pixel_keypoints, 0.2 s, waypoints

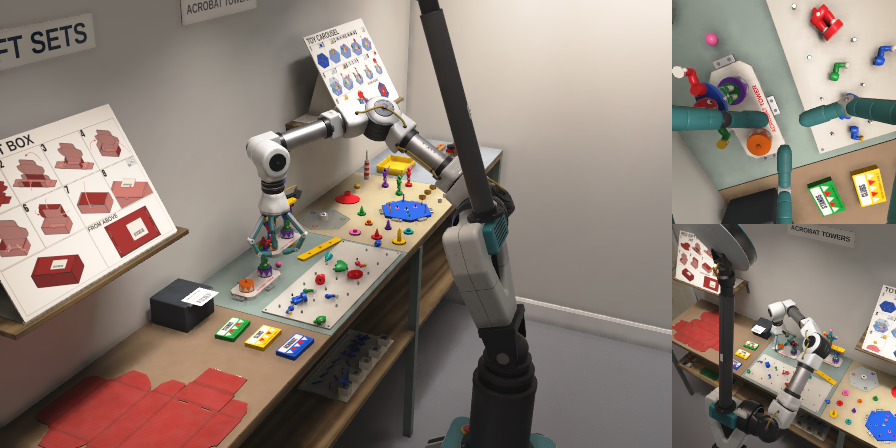R -159 96 2052, 1 90 44, 23 42 -88, 34, tips 0 -23 167, 20 11 167, -20 12 167. Camera 1002, 0 -91 -40

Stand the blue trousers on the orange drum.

R442502493439555493450569494t500500500i500500500m500500500
